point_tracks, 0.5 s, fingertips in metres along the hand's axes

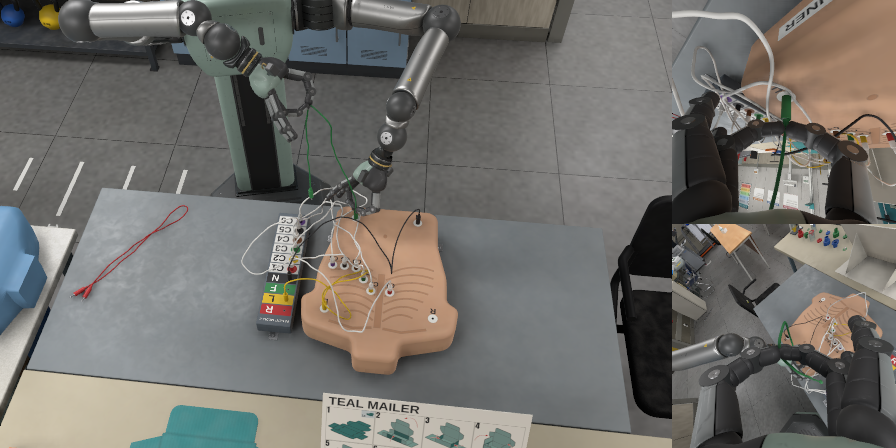R -61 -261 1504, 79 57 23, -55 82 -16, 0, tips 0 -12 130, 23 78 145, 0 2 132, -23 78 145. L 51 -37 1820, -40 80 45, 69 58 -44, 0, tips 0 11 130, 23 -78 145, 0 -7 132, -23 -78 145. Base. Camera 1571, -2 -59 -81
0: (264.1, 73.3, 1.476)
1: (310.1, 103.0, 1.505)
2: (305.2, 110.1, 1.502)
3 thumb: (0.000, -0.012, 0.130)
4 index: (0.023, 0.078, 0.145)
5 middle: (0.000, 0.002, 0.132)
6 ring: (-0.023, 0.078, 0.145)
10: (372.5, 172.5, 1.766)
11: (356.5, 211.6, 1.815)
12: (351.3, 207.3, 1.824)
13 thumb: (0.000, 0.011, 0.130)
14 index: (0.023, -0.078, 0.145)
15 middle: (0.000, -0.007, 0.132)
16 ring: (-0.023, -0.078, 0.145)
base: (0.000, 0.000, 0.000)

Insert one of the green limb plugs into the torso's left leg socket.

0: (264.2, 73.5, 1.476)
1: (310.2, 103.2, 1.506)
2: (305.3, 110.3, 1.502)
3 thumb: (0.000, -0.005, 0.126)
4 index: (0.023, 0.078, 0.146)
5 middle: (0.000, -0.009, 0.124)
10: (372.5, 172.7, 1.766)
11: (358.5, 213.5, 1.812)
12: (349.4, 206.1, 1.827)
13 thumb: (0.000, 0.017, 0.129)
14 index: (0.023, -0.101, 0.131)
15 middle: (0.000, -0.016, 0.130)
16 ring: (-0.023, -0.101, 0.130)
